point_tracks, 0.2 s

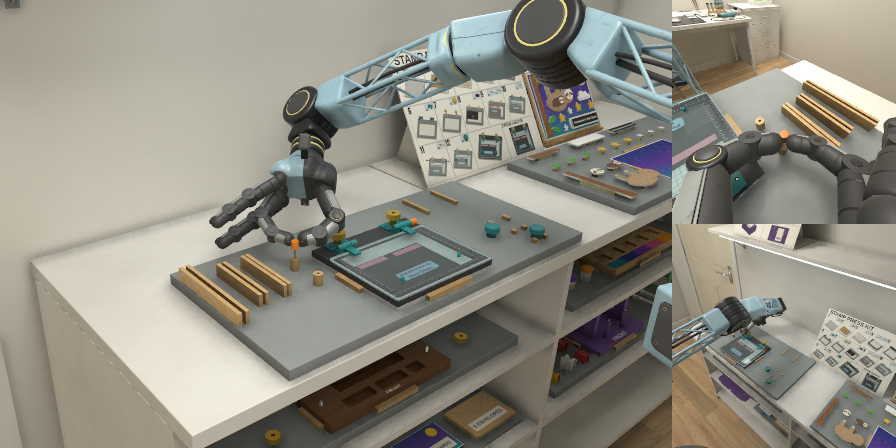R -66 30 1154, -8 82 -56, -100 -6 5, 5, tips 0 -15 158, 30 124 157, 0 13 160, -30 125 157. Base. Camera 1439, 3 -90 -43
0: (302.2, 182.6, 1.221)
1: (301.9, 241.9, 1.153)
2: (286.7, 241.0, 1.154)
3: (0.000, -0.015, 0.158)
4: (0.030, 0.124, 0.157)
5: (0.000, 0.013, 0.160)
6: (-0.030, 0.125, 0.157)
base: (0.000, 0.000, 0.000)

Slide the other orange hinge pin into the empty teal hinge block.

0: (302.2, 182.5, 1.221)
1: (300.4, 241.7, 1.153)
2: (288.1, 240.9, 1.154)
3: (0.000, -0.014, 0.157)
4: (0.030, 0.123, 0.158)
5: (0.000, 0.011, 0.158)
6: (-0.030, 0.124, 0.157)
